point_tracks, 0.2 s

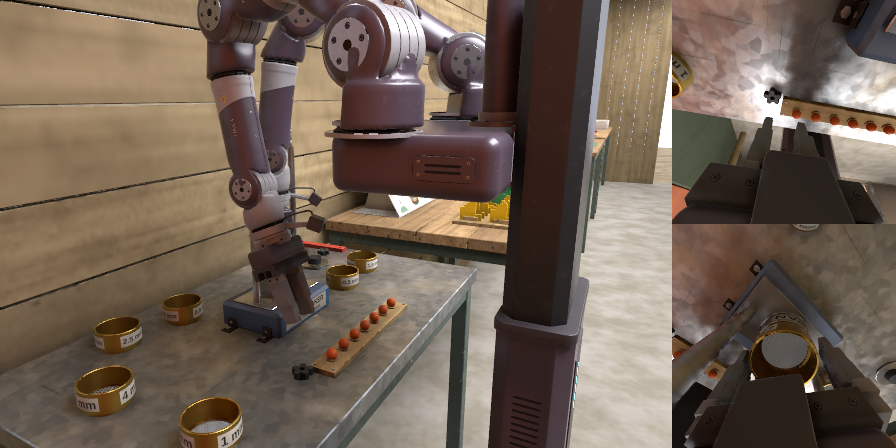R -125 82 1036, 2 97 25, -42 -22 88, 94. L -63 148 829, 34 94 3, 51 -21 83, 32. Base. Camera 1210, -2 -97 -24
0: (273.0, 206.5, 1.006)
1: (284.7, 270.0, 0.986)
2: (268.0, 254.4, 1.086)
10: (273.5, 244.0, 0.826)
11: (306.4, 305.0, 0.851)
12: (288.7, 316.1, 0.808)
base: (0.000, 0.000, 0.000)

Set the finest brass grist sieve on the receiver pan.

0: (273.1, 205.9, 1.007)
1: (284.7, 269.3, 0.986)
2: (268.1, 254.0, 1.087)
10: (287.8, 253.8, 0.832)
11: (319.9, 314.0, 0.858)
12: (303.1, 325.5, 0.815)
